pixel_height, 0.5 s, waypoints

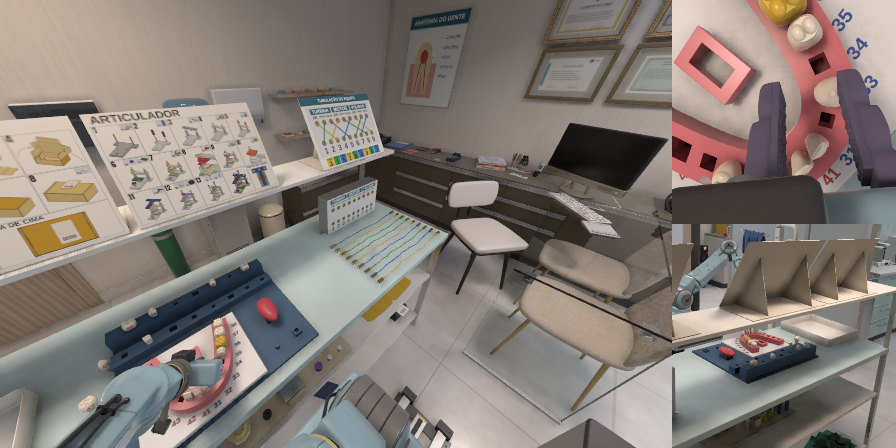R -331 589 270, -1 75 66, 100 0 1, 29. Base. Camera 697, 0 56 83, 100 0 0

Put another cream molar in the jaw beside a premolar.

R165344118483472491511 B500500500
